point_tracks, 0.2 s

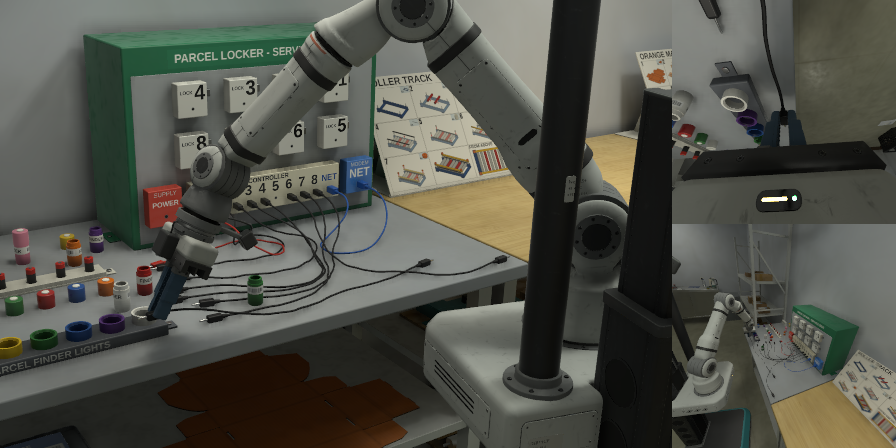R -263 126 1294, -41 91 5, 52 28 -80, 11. Base. Camera 618, 2 -95 -33
0: (191.2, 234.6, 1.288)
1: (154.9, 303.8, 1.306)
2: (162.3, 311.3, 1.281)
base: (0.000, 0.000, 0.000)

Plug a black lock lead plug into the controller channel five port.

0: (203.4, 195.2, 1.274)
1: (167.4, 265.8, 1.292)
2: (171.2, 270.4, 1.275)
